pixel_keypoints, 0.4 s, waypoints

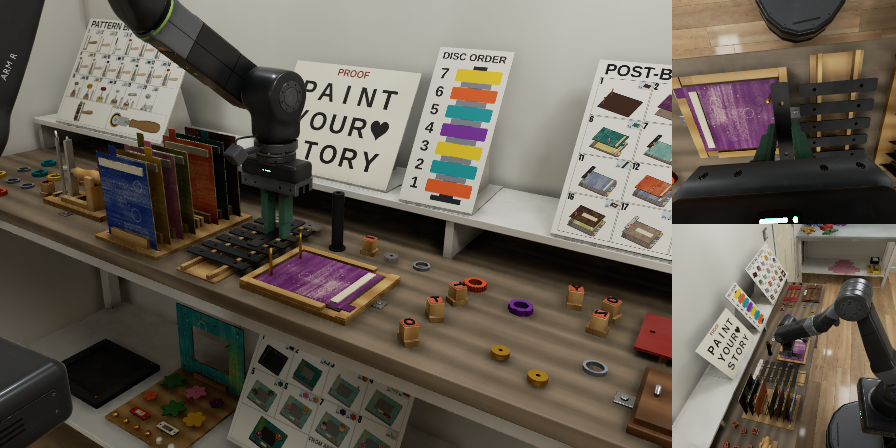R -98 8 1012, -2 93 37, -83 -22 51, 21. Base. Camera 462, 2 -93 -37

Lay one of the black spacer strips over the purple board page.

R444405495449510500440506490 B500500500
